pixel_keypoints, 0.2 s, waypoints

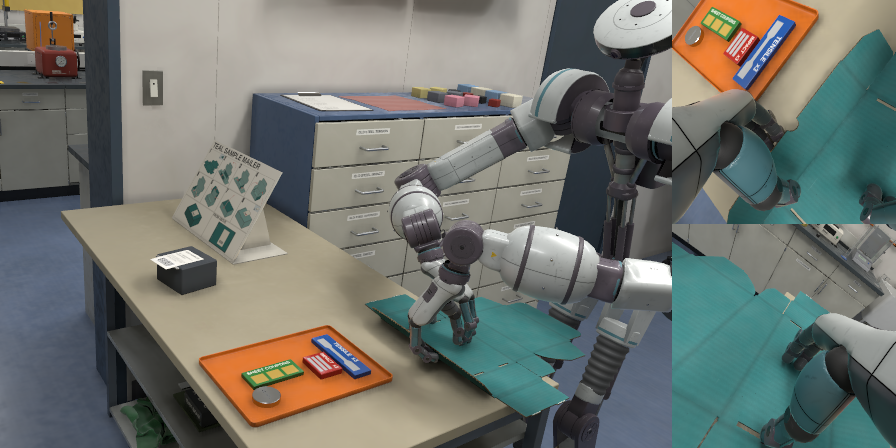R 277 252 1572, -9 94 33, 61 31 -73, 90, tips 22 3 153, 30 113 154, 6 113 154. L 236 265 1411, 37 83 41, 90 -43 7, 45, tips 21 -26 153, 30 -93 155, 6 -90 155. Base. Camera 759, 9 -94 -33

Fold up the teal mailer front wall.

R617591503596645501626671504t500503501i500501500m499505502 L607602505627664505603676503t500500500i499504500m500500500 B500500500
